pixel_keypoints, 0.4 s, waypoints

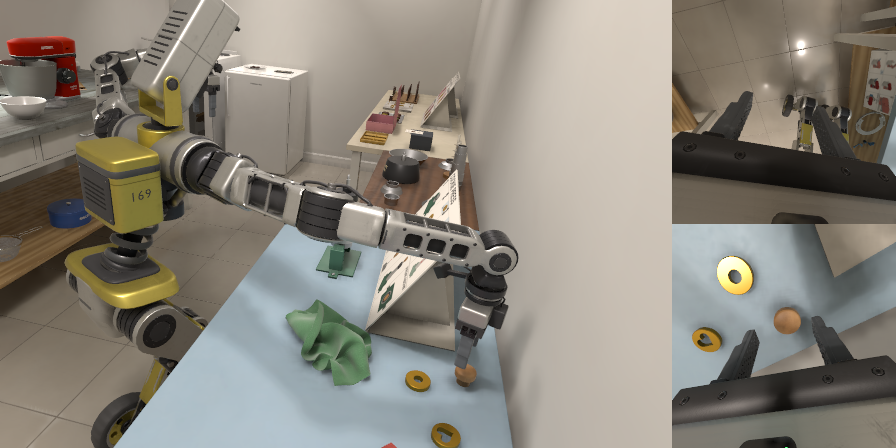R 244 234 857, -10 89 44, 50 -33 80, 64. L -446 -383 1558, -9 90 43, 81 32 -50, 72. Base. Camera 633, 9 -90 -43

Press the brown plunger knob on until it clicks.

R645615511624713510637676509 L367275500
